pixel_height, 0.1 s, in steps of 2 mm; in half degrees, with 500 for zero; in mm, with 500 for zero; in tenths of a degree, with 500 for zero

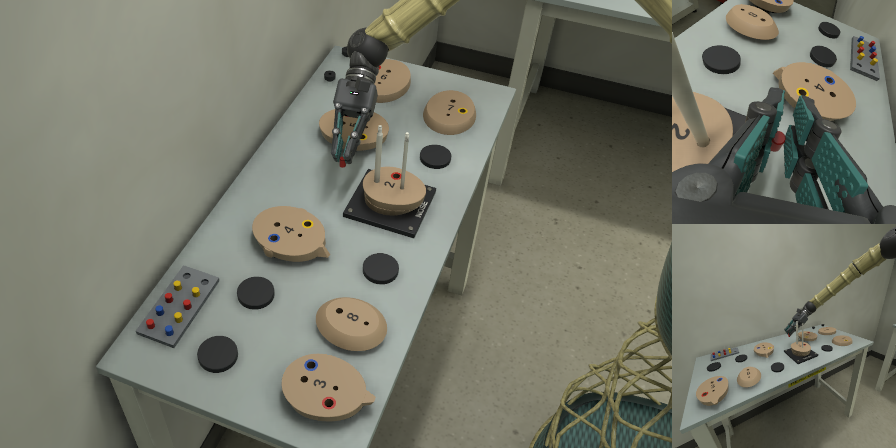R 18 1006 1145, -23 53 -82, -96 -1 26, 13. Base. Camera 1932, 0 73 68, 100 0 0

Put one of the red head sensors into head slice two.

R362144463500490499487
